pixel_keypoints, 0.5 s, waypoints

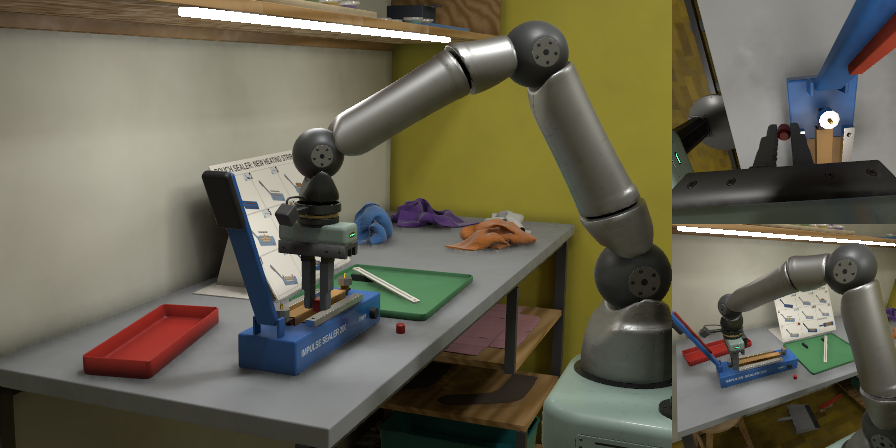R -28 117 1378, -1 99 17, -91 -8 41, 15. Camera 452, 1 -99 -17

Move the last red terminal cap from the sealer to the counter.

R489586471495705474483702469
